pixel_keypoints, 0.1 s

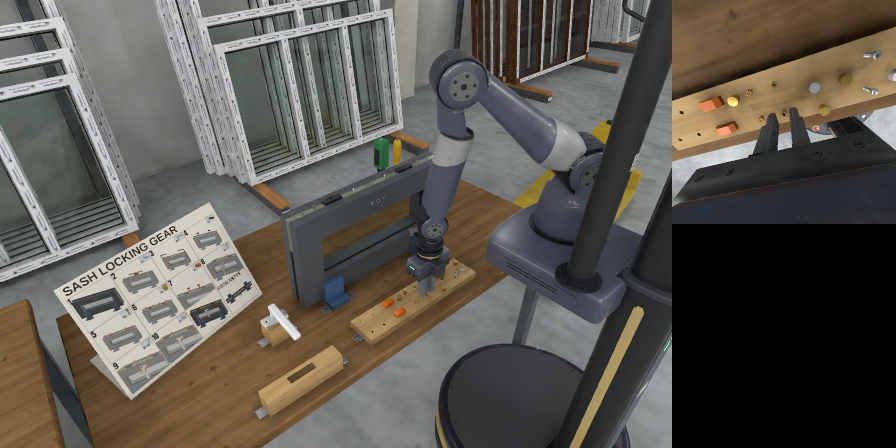R 242 175 1191, 6 82 58, 80 -39 46, 18. Base. Camera 1629, -6 -82 -57

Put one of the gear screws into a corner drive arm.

R591548505 B500500500
